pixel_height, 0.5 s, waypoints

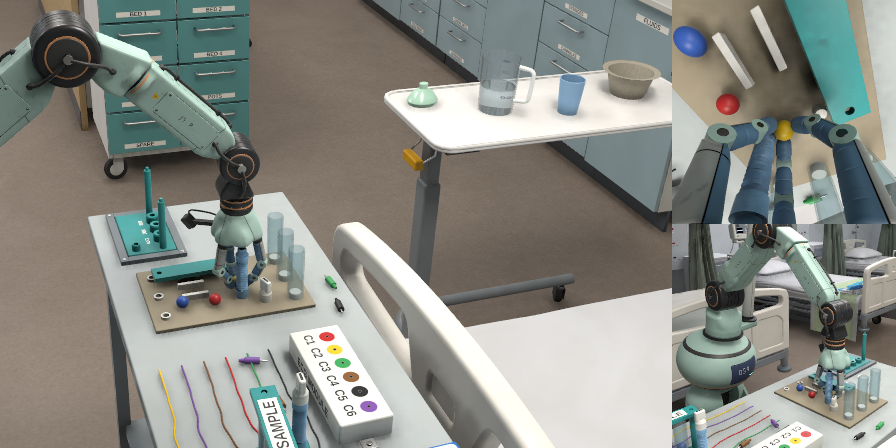R -138 985 1514, 1 100 0, 59 0 81, 18, tips 0 -17 146, 15 8 146, -15 8 146. Base. Camera 1018, 2 49 87, 100 -5 0

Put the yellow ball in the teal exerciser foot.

R215234093500480500485t500506497i491496496m509495496 B499500500
